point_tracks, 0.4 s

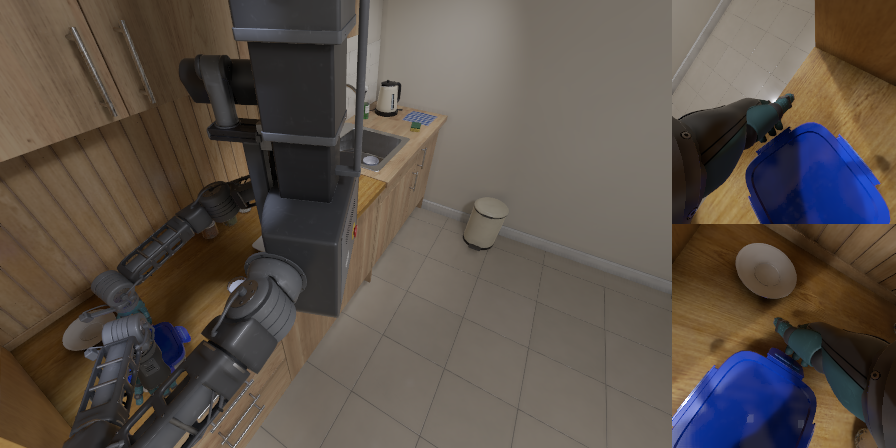R -583 335 934, 32 89 33, -59 -9 80, 0, tips 65 95 80, 23 80 105, 5 84 111, -13 78 106. L -500 407 852, -34 34 88, -51 -85 13, 0, tips 64 -96 80, 23 -81 105, 5 -84 111, -13 -78 105. Base. Camera 1857, 0 -75 -66
0: (120.8, 301.8, 0.894)
1: (142.8, 334.8, 0.926)
2: (142.2, 332.3, 0.942)
3: (0.065, 0.095, 0.080)
4: (0.023, 0.080, 0.105)
5: (0.005, 0.084, 0.111)
6: (-0.013, 0.078, 0.106)
10: (145.1, 374.5, 0.746)
11: (152.4, 367.0, 0.853)
12: (155.5, 373.6, 0.851)
13: (0.064, -0.096, 0.080)
14: (0.023, -0.081, 0.105)
15: (0.005, -0.084, 0.111)
16: (-0.013, -0.078, 0.105)
base: (0.000, 0.000, 0.000)

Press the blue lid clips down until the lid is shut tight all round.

0: (124.5, 308.7, 0.895)
1: (146.2, 341.5, 0.927)
2: (145.5, 338.9, 0.943)
10: (145.8, 372.2, 0.766)
11: (152.8, 365.1, 0.872)
12: (155.8, 371.6, 0.870)
13: (0.065, -0.096, 0.080)
